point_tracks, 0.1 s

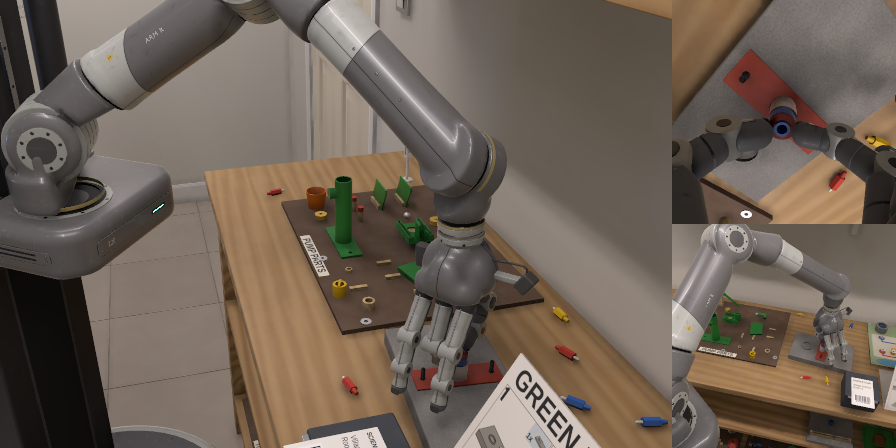R 169 177 972, 6 90 43, -63 36 -69, 15, tips 0 -21 158, 30 100 174, 0 17 160, -30 100 173. Camera 675, 0 -89 -46
0: (459.0, 275.4, 0.920)
1: (463.7, 345.2, 0.983)
2: (450.9, 357.5, 0.960)
3: (0.000, -0.021, 0.158)
4: (0.030, 0.100, 0.174)
5: (0.000, 0.017, 0.160)
6: (-0.030, 0.100, 0.173)

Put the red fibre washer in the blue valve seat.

0: (459.0, 275.3, 0.920)
1: (461.2, 347.6, 0.978)
2: (453.6, 354.9, 0.964)
3: (0.000, -0.018, 0.157)
5: (0.000, 0.014, 0.159)
